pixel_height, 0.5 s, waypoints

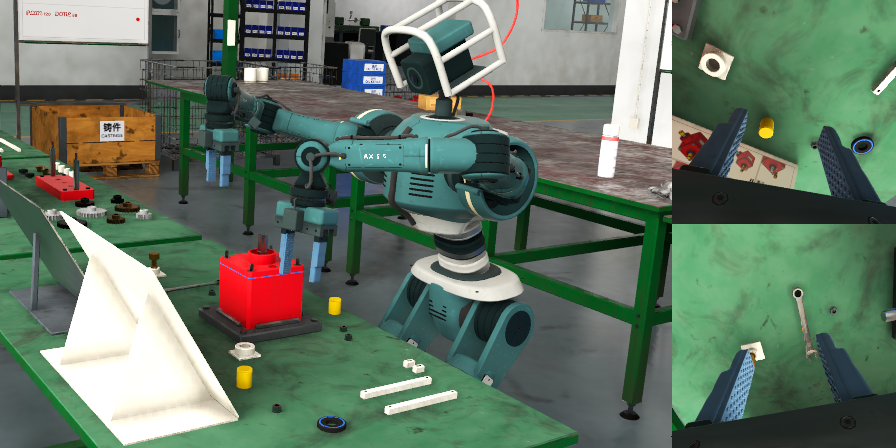R -253 407 2121, 0 100 -1, 56 0 -83, 56. L -39 467 1598, -6 99 -11, 76 -2 -65, 62. Base. Camera 654, 1 23 97, 100 -6 0

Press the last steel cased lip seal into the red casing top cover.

R217178247 L328350105491477509500 B500500500
